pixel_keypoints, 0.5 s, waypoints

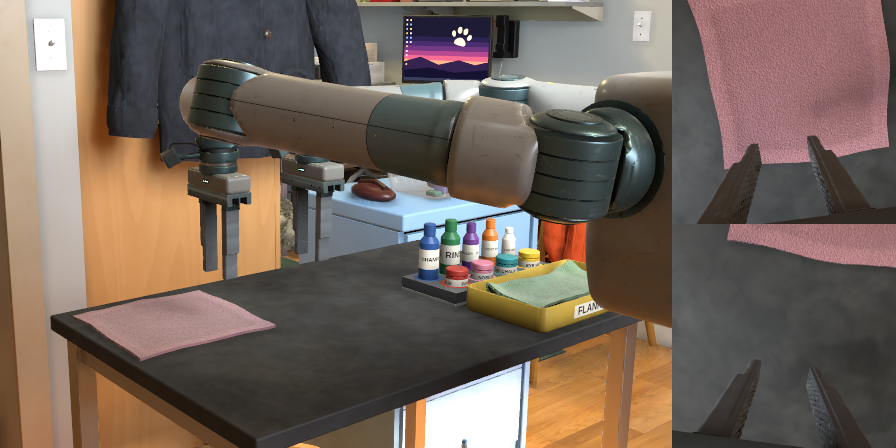R -45 48 1698, -2 98 22, -62 -18 76, 52. L -197 74 1581, -1 98 22, -62 -18 76, 52. Base. Camera 1274, 1 -98 -22

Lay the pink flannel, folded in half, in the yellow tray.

R472444498484546498460534498 L379463499370560499392573499 B522620499
